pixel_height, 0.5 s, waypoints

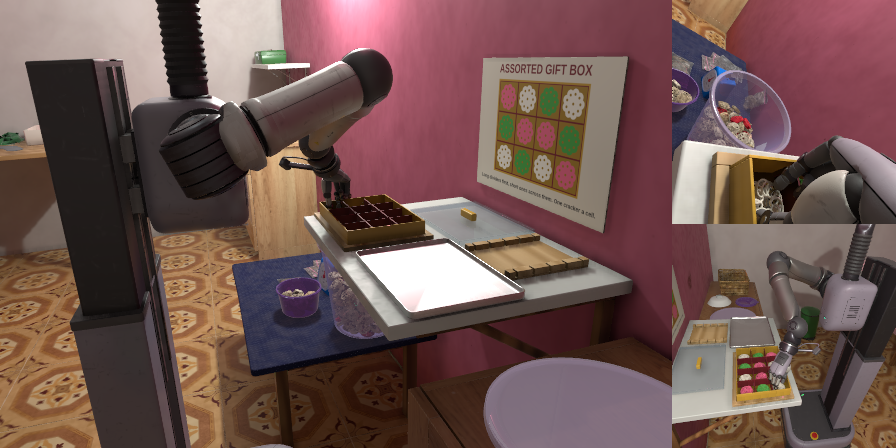R -16 352 1156, 0 100 0, 48 0 88, 13, tips 13 21 105, 12 57 105, 6 36 62, -8 34 56. Base. Camera 382, -1 32 95, 100 4 0

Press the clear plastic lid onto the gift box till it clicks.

R333201045500500500501t500500500i501501500m500501500r500500500 B500500500
